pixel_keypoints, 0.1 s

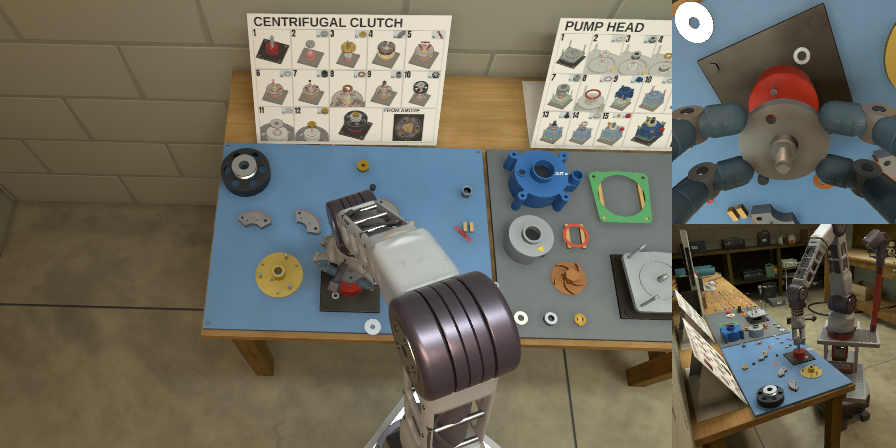R 29 92 1177, 0 41 91, -92 -36 16, 39, tips 19 -28 131, 18 27 130, -18 27 130, -18 -27 130. Base. Camera 1199, 0 -40 -92

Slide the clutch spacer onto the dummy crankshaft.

R515541517524579516503567514t500508497i500487495m500488495r500512495
